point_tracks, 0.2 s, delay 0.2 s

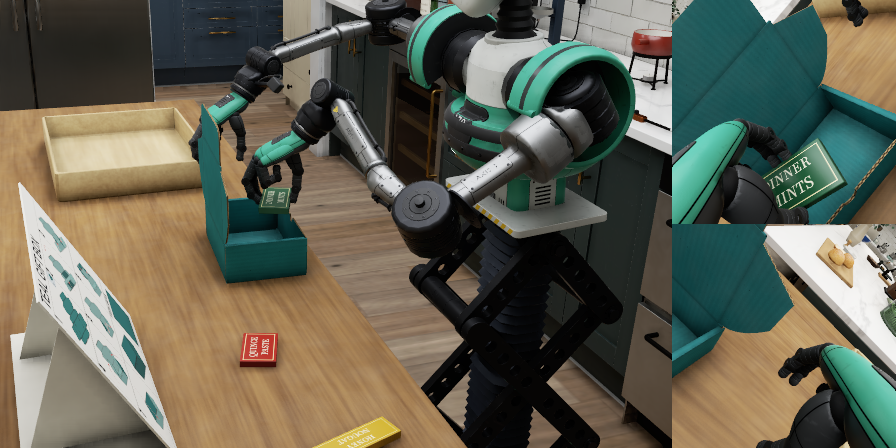R -245 -142 1819, -4 93 38, -87 15 -47, 69, tips 15 5 124, 24 89 125, 6 89 125, -10 40 66, -22 39 60. L -114 -53 1598, -2 92 39, 100 3 -1, 49, tips 15 -14 124, 24 -77 125, 6 -77 125, -10 -42 56, -22 -42 51. Base. Camera 1552, 2 -92 -39
0: (219.5, 101.5, 1.774)
1: (239.5, 154.1, 1.840)
2: (200.5, 159.0, 1.798)
3: (0.015, 0.005, 0.124)
4: (0.024, 0.089, 0.125)
5: (0.006, 0.089, 0.125)
6: (-0.010, 0.040, 0.066)
7: (-0.022, 0.039, 0.060)
10: (273.7, 133.2, 1.551)
11: (292.4, 195.2, 1.598)
12: (255.7, 194.2, 1.598)
13: (0.015, -0.014, 0.124)
14: (0.024, -0.077, 0.125)
15: (0.006, -0.077, 0.125)
16: (-0.010, -0.042, 0.056)
17: (-0.022, -0.042, 0.051)
base: (0.000, 0.000, 0.000)

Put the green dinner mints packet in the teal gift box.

0: (219.5, 101.5, 1.774)
1: (239.6, 154.1, 1.840)
2: (200.4, 159.1, 1.798)
5: (0.006, 0.088, 0.125)
7: (-0.021, 0.039, 0.060)
10: (255.4, 156.1, 1.581)
11: (270.2, 216.3, 1.628)
12: (241.9, 215.4, 1.628)
13: (0.018, -0.049, 0.115)
14: (0.022, -0.059, 0.121)
15: (0.005, -0.060, 0.119)
17: (-0.021, -0.042, 0.051)
